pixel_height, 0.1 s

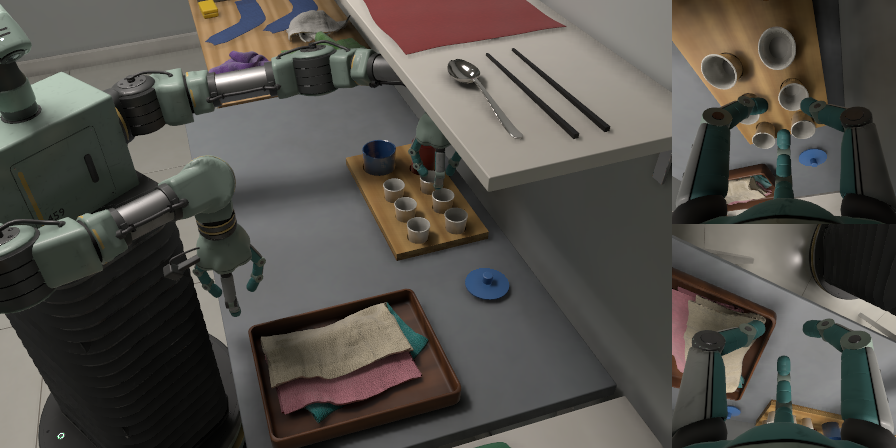R -222 786 749, 0 100 0, -17 0 99, 50, tips 0 -33 147, 29 16 146, -29 17 146. L 161 790 1069, 0 100 1, 89 0 45, 43, tips 0 30 146, 25 -15 147, -25 -15 147. Base. Camera 899, -4 65 76, 100 6 0

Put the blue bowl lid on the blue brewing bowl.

R233293114500500500501t500500500i500500500m500500500 L442178106499504500502t500501500i501500500m499500500 B500500500
